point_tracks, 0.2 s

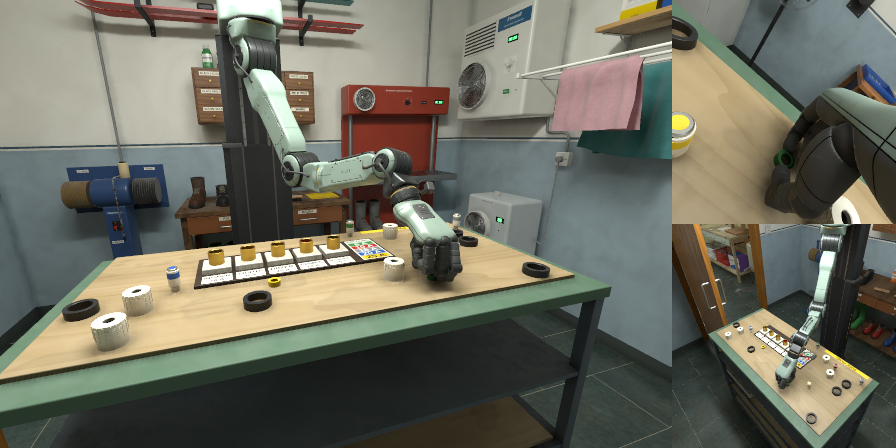R 201 113 655, 4 97 22, 40 19 -90, 10, tips 23 35 129, 24 76 131, 8 52 89, -13 48 80. Base. Camera 300, -2 -96 -27
0: (433.7, 221.3, 0.629)
1: (426.9, 275.1, 0.669)
2: (436.8, 280.2, 0.642)
3: (0.023, 0.035, 0.129)
4: (0.024, 0.076, 0.131)
5: (0.008, 0.052, 0.089)
6: (-0.013, 0.048, 0.080)
base: (0.000, 0.000, 0.000)

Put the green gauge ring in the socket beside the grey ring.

0: (433.7, 221.3, 0.629)
1: (427.4, 275.3, 0.668)
2: (436.3, 280.0, 0.643)
4: (0.024, 0.072, 0.130)
